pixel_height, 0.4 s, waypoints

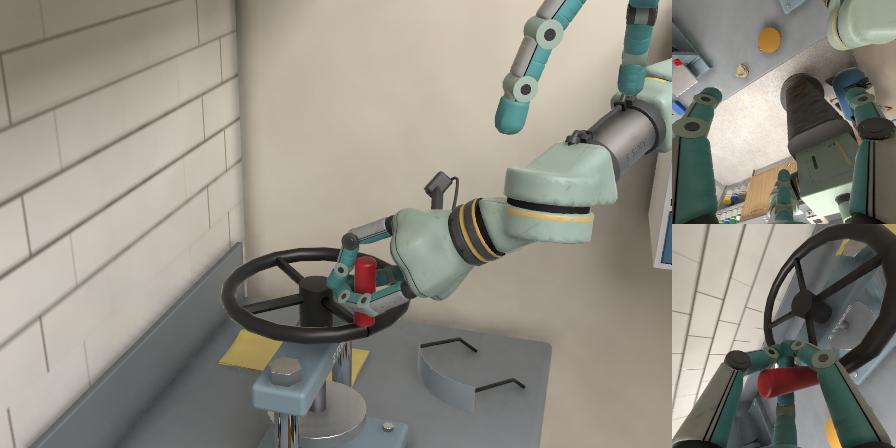R 8 401 779, -77 53 35, 48 85 -23, 0, tips 0 -6 145, 8 -1 147, 0 3 143. L 188 137 517, 0 100 0, 29 0 96, 142, tips 0 82 147, 71 -41 147, -71 -41 147. Camera 724, 0 39 92, 100 0 0

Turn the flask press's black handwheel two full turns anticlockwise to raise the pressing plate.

R365244321500529498551t500531477i458482459m531478467 L632105586500500500500
